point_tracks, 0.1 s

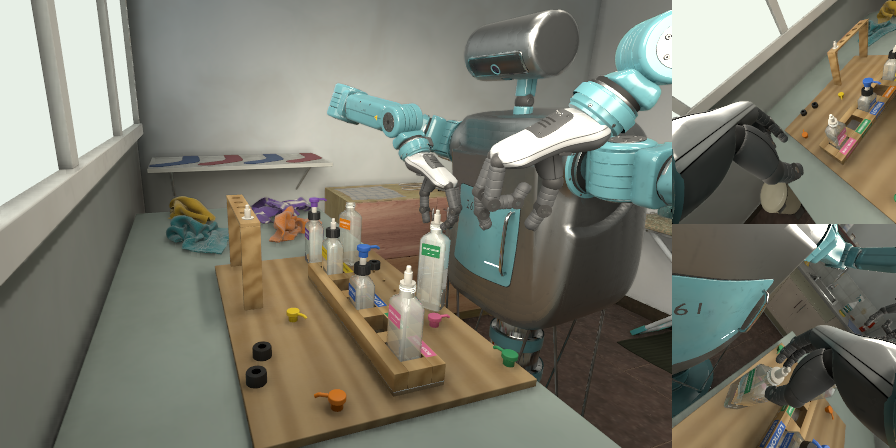R 207 -8 877, -1 96 28, 57 24 -79, 39, tips 15 20 124, 24 73 125, 7 74 125. L 209 -6 514, -2 88 47, 100 1 3, 25, tips 15 -19 124, 15 -74 125, 7 -44 74. Base. Camera 447, 2 -96 -28
0: (440.4, 160.8, 0.844)
1: (425.1, 215.8, 0.900)
2: (446.5, 222.4, 0.854)
3: (0.015, 0.020, 0.124)
4: (0.024, 0.073, 0.125)
5: (0.007, 0.074, 0.125)
10: (532.2, 119.5, 0.458)
11: (526.6, 218.6, 0.515)
12: (489.6, 218.2, 0.514)
13: (0.015, -0.019, 0.124)
14: (0.015, -0.074, 0.125)
15: (0.007, -0.044, 0.074)
base: (0.000, 0.000, 0.000)

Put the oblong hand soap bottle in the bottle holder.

0: (439.8, 167.8, 0.848)
1: (424.6, 222.1, 0.904)
2: (445.9, 229.0, 0.858)
4: (0.024, 0.074, 0.125)
5: (0.007, 0.075, 0.125)
10: (532.3, 119.4, 0.458)
11: (526.5, 218.4, 0.515)
12: (489.7, 218.0, 0.514)
13: (0.015, -0.018, 0.124)
